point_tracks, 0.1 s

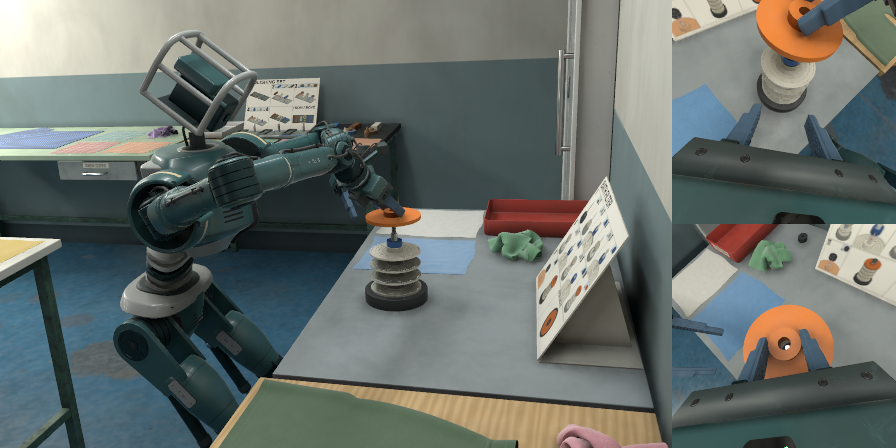R 129 -35 1651, 63 51 58, 56 22 -80, 43. L 76 -29 1789, 33 85 -41, -91 18 -37, 62. Base. Camera 712, -6 -95 -31
0: (359.5, 179.3, 1.581)
1: (382.7, 205.2, 1.676)
2: (399.8, 210.7, 1.626)
10: (349.3, 171.8, 1.838)
11: (350.8, 214.1, 1.774)
12: (380.1, 208.4, 1.804)
base: (0.000, 0.000, 0.000)

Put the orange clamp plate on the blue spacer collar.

0: (359.5, 180.2, 1.582)
1: (383.2, 206.2, 1.676)
2: (399.3, 211.4, 1.628)
10: (349.3, 171.7, 1.838)
11: (350.8, 214.0, 1.774)
12: (380.1, 208.3, 1.804)
